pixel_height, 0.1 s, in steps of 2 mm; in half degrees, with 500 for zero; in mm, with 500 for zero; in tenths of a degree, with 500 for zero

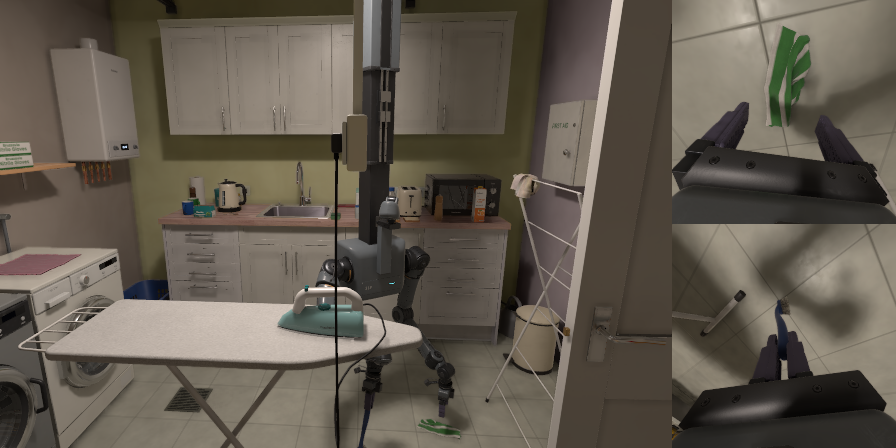R 144 1194 1511, -14 96 -23, 49 27 83, 14. L 543 1365 1712, 0 100 0, 42 0 91, 94. Base. Camera 1497, 0 23 97, 100 0 0

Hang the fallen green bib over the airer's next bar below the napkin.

R368405152500500500486 L442412053500499500500
